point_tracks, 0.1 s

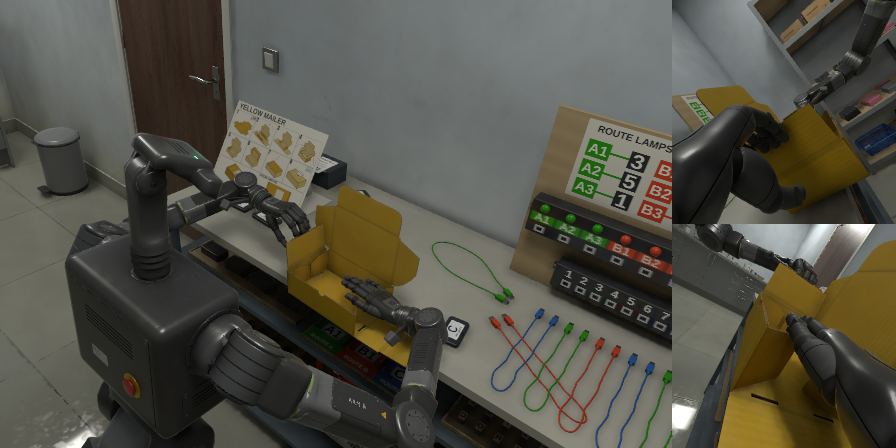R 61 243 1379, -51 47 72, -45 -86 24, 29, tips 52 105 74, 27 144 97, 4 154 102, -17 142 101, -40 123 85. L -123 44 1467, 45 89 4, -59 27 76, 55, tips 15 -12 124, 21 -82 125, 4 -82 125, -13 -83 122, -27 -85 109. Base. Camera 1805, 7 -84 -54
0: (385.4, 299.8, 1.292)
1: (363.0, 325.1, 1.373)
2: (354.3, 308.2, 1.384)
3: (0.052, 0.105, 0.074)
4: (0.027, 0.144, 0.097)
5: (0.004, 0.154, 0.102)
6: (-0.017, 0.142, 0.101)
7: (-0.040, 0.123, 0.085)
10: (270.8, 200.0, 1.463)
11: (283.6, 242.1, 1.495)
12: (298.0, 235.4, 1.439)
13: (0.015, -0.012, 0.124)
14: (0.021, -0.082, 0.125)
15: (0.004, -0.082, 0.125)
16: (-0.013, -0.083, 0.122)
17: (-0.027, -0.085, 0.109)
base: (0.000, 0.000, 0.000)

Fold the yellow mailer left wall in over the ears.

0: (385.0, 302.1, 1.296)
1: (362.4, 327.6, 1.375)
2: (353.7, 310.5, 1.387)
3: (0.051, 0.105, 0.075)
6: (-0.018, 0.145, 0.097)
7: (-0.041, 0.122, 0.087)
10: (270.9, 200.1, 1.463)
11: (283.6, 242.2, 1.496)
12: (298.0, 235.4, 1.439)
13: (0.015, -0.011, 0.124)
15: (0.004, -0.082, 0.126)
